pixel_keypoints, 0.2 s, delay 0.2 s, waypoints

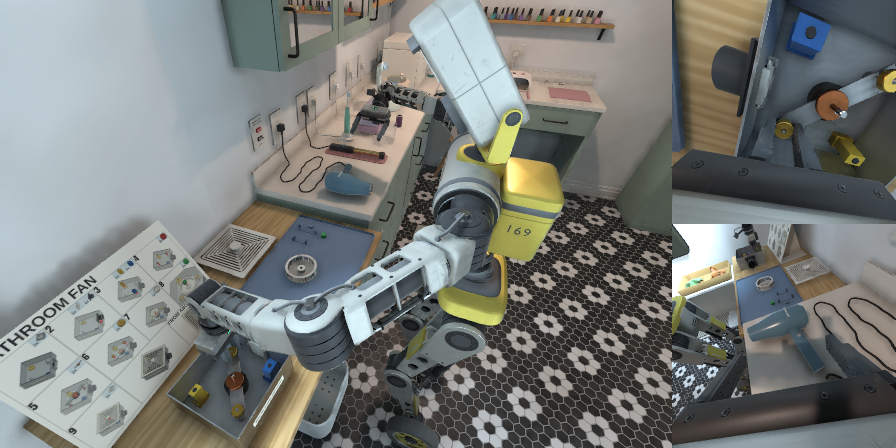R 119 -362 1255, -43 89 -16, -85 -34 41, 110. L -253 307 755, 0 76 65, -35 61 -71, 24. Base. Camera 773, 0 -76 -64

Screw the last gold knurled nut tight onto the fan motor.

R541328501543370500515359500 L383646502389703498401674506
